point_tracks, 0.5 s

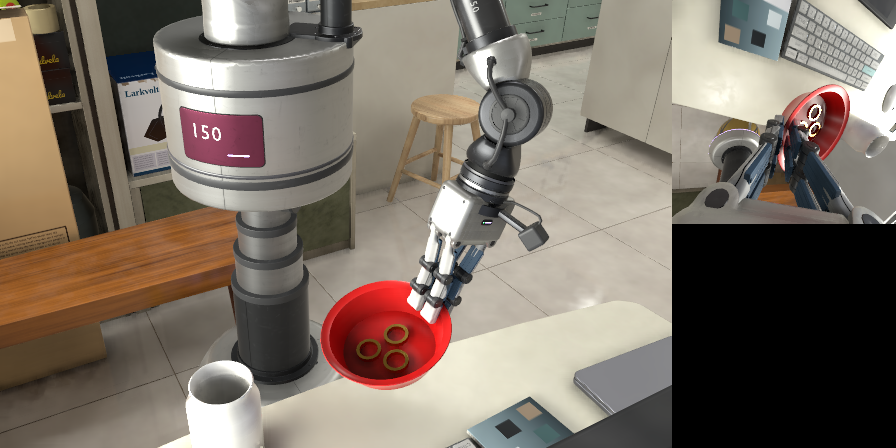R 122 97 845, -31 87 39, -79 -1 -62, 9. Camera 663, 0 -86 -51
0: (467.7, 216.9, 0.799)
1: (439.0, 298.2, 0.854)
2: (423.0, 299.7, 0.836)

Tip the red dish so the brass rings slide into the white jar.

0: (434.0, 199.4, 0.706)
1: (420.0, 280.6, 0.782)
2: (404.5, 282.7, 0.776)
